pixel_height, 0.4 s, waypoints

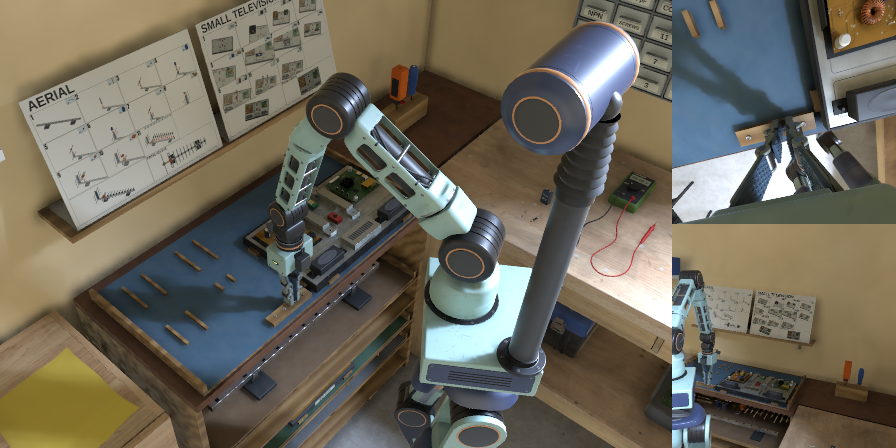R -91 1259 1109, 0 100 0, 66 0 75, 8. Base. Camera 1299, 1 68 74, 100 -1 0

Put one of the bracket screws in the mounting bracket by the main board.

R291279085500500500492 B500500500
